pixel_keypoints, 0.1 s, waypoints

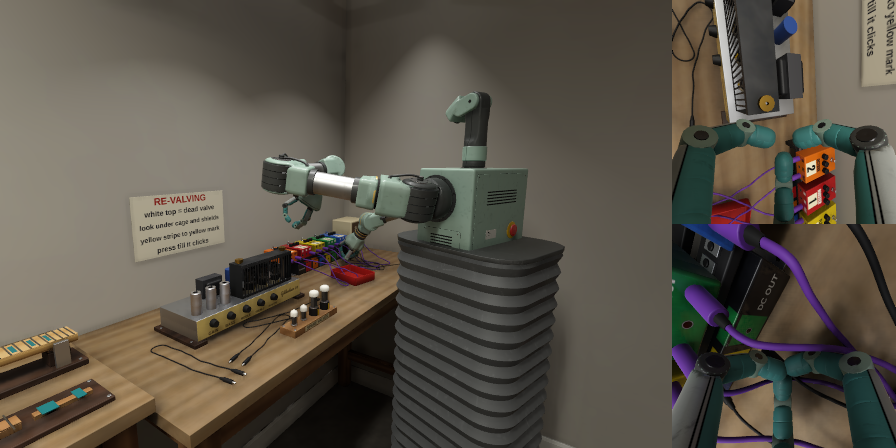R 35 166 1706, -48 75 45, 68 65 -35, 1, tips 0 -6 128, 9 4 132, -9 4 132. L -153 3 1245, -58 79 17, -81 -58 -6, 19, tips 0 18 132, 16 -9 132, -15 -9 132. Base. Camera 482, 1 -98 -17

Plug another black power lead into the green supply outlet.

R518523502505549501506551504t500506497i485493488m515492487 L475458499450494499461506500t500500500i500500500m500500500 B500500500
